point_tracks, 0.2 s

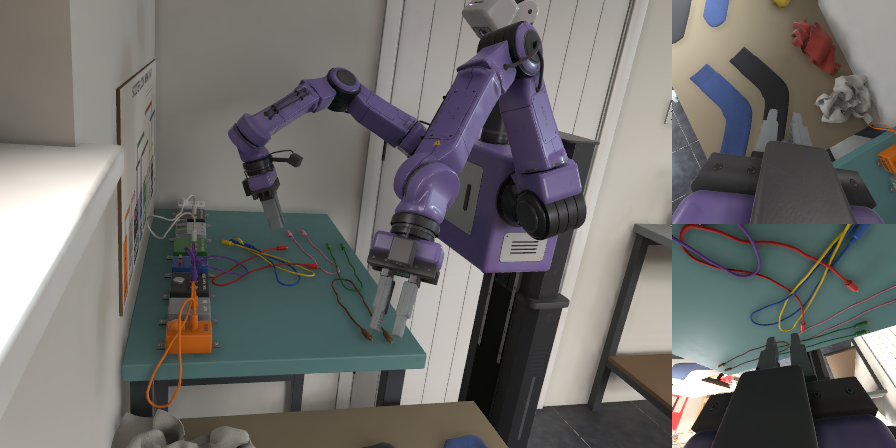R -137 -4 1286, 26 92 29, 4 -31 95, 20. L 71 138 758, -29 93 -23, -92 -20 33, 20. Base. Camera 1349, 11 -95 -31
0: (260.3, 171.8, 1.251)
1: (274.4, 223.8, 1.266)
2: (276.9, 218.5, 1.305)
10: (409.6, 241.4, 0.786)
11: (372.9, 320.1, 0.765)
12: (401.1, 327.9, 0.752)
base: (0.000, 0.000, 0.000)

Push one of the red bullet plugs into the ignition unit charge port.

0: (257.4, 188.9, 1.313)
1: (285.2, 232.4, 1.316)
2: (288.6, 227.1, 1.354)
10: (409.5, 241.7, 0.786)
11: (372.9, 320.4, 0.765)
12: (401.1, 328.2, 0.752)
